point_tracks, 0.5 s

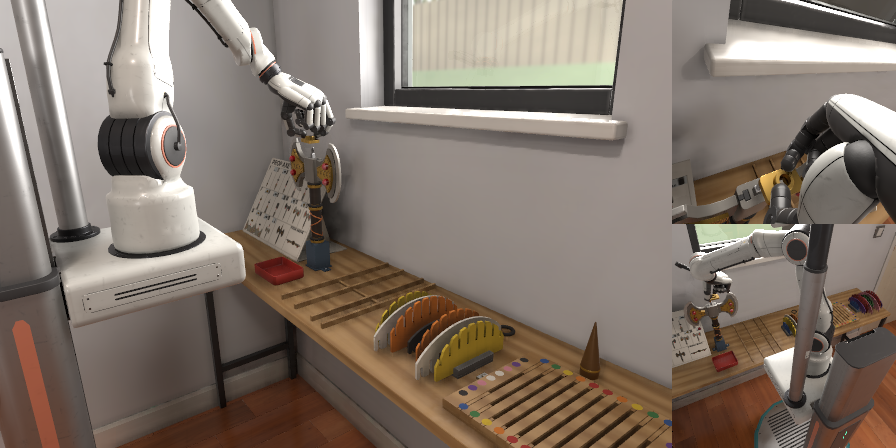R -70 -237 1363, 9 86 50, 97 3 -23, 8, tips 24 44 155, 25 85 157, 9 63 94, -14 59 84, -30 57 76. Base. Camera 555, -4 -96 -29
0: (304.7, 95.1, 1.304)
1: (305.0, 137.9, 1.366)
2: (314.8, 137.8, 1.360)
3: (0.024, 0.044, 0.155)
4: (0.025, 0.085, 0.157)
5: (0.009, 0.063, 0.094)
6: (-0.014, 0.059, 0.084)
7: (-0.030, 0.057, 0.076)
base: (0.000, 0.000, 0.000)

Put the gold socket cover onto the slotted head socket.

0: (305.4, 102.2, 1.332)
1: (308.8, 143.9, 1.392)
2: (315.5, 143.6, 1.387)
3: (0.024, 0.048, 0.153)
4: (0.025, 0.082, 0.156)
6: (-0.014, 0.060, 0.084)
